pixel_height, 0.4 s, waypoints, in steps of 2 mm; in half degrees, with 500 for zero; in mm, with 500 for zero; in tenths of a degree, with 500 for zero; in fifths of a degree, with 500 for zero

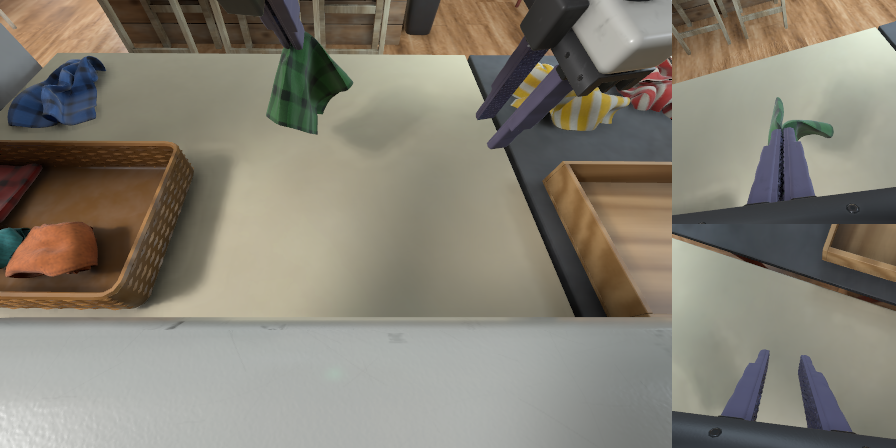R 209 239 289, 0 98 21, 17 21 -96, 36. L -54 168 367, 11 76 64, 99 0 -17, 2. Base. Head 0 60. Camera 1144, 0 87 50, 100 0 0

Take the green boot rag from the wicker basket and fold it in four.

R494124453501501501500 L290029491503501499498 B500500500
